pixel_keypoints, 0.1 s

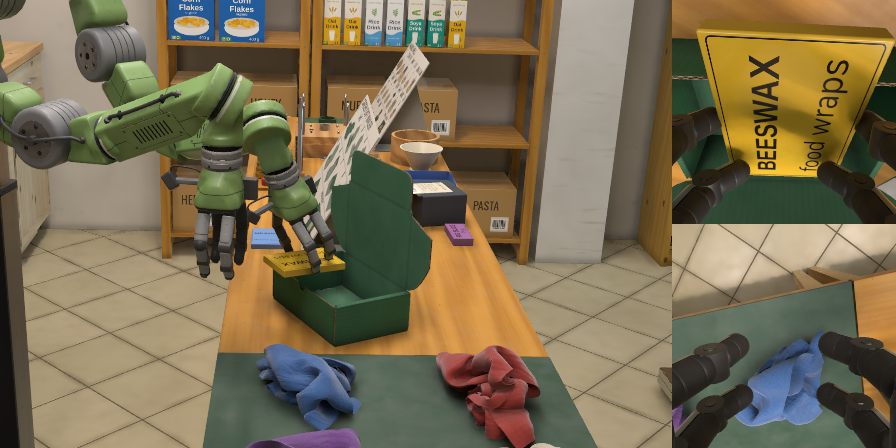R -171 57 1501, -4 94 33, 15 -32 94, 42, tips 19 -29 147, 18 29 146, -18 29 146, -18 -29 147. L -45 51 1761, 29 83 48, -51 -30 81, 79, tips 18 50 147, 18 -45 147, -18 -30 146, -18 30 146. Base. Camera 1592, 3 -94 -33

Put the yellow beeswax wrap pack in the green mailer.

R386441500381565501390545499t500500500i500500500m500500500r500500500 L466458506474532503499554510t500479499i502530495m500513497r500487497 B500500500
